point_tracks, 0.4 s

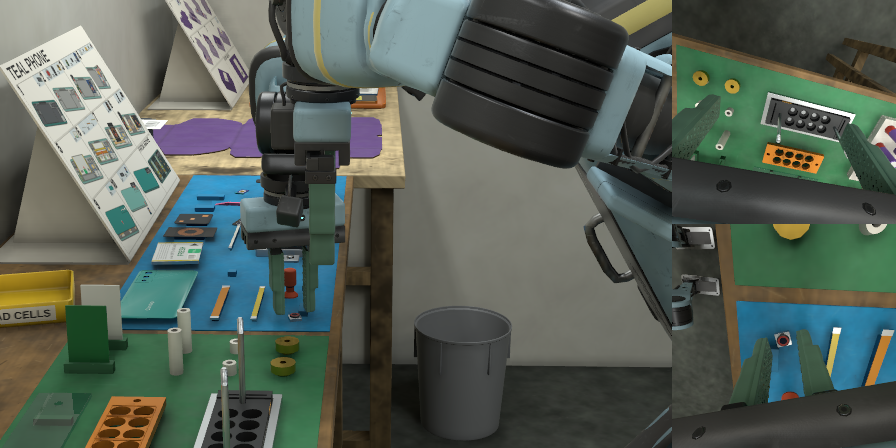R -48 89 1258, 1 96 29, -97 7 -23, 24. L -12 5 988, 0 95 30, 0 30 -95, 110. Base. Camera 477, 0 -96 -29
0: (291.3, 199.6, 1.223)
1: (311.7, 298.4, 1.263)
2: (274.2, 301.9, 1.253)
10: (322.0, 96.7, 0.952)
11: (321.1, 251.6, 0.926)
12: (322.9, 207.5, 1.050)
base: (0.000, 0.000, 0.000)

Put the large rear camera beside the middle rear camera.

0: (292.3, 210.2, 1.227)
1: (311.8, 308.6, 1.267)
2: (274.4, 312.0, 1.257)
10: (321.8, 97.0, 0.952)
11: (321.0, 251.9, 0.926)
12: (322.8, 207.8, 1.050)
